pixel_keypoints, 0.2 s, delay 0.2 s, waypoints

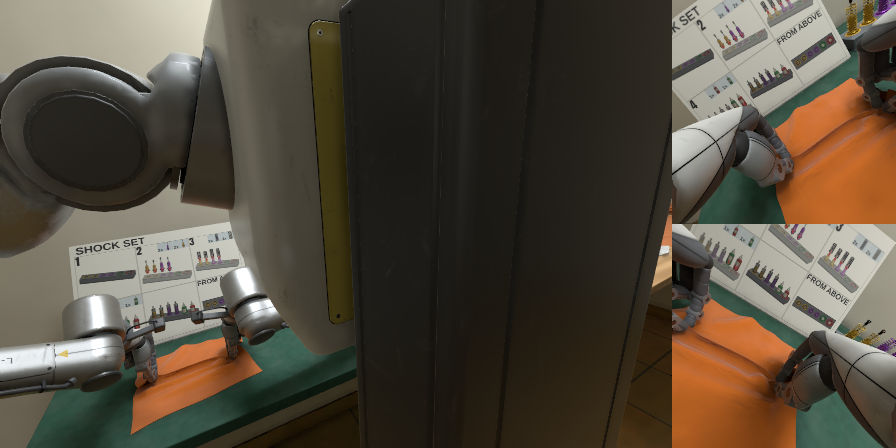R -246 309 724, -2 98 21, -42 -20 89, 0, tips 18 46 132, 22 60 134, 7 49 68, -11 47 60. L -401 331 657, 14 95 28, 42 20 -89, 0, tips 18 -46 132, 19 -58 133, 7 -49 67, -11 -46 60. Base. Camera 482, -6 -97 -25

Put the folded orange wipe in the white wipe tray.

R396623501399695501398688501t502520491i500480490m500499501r500500500 L298655497316730493317719502t497515502i499488502m500503509r500502507 B500500500
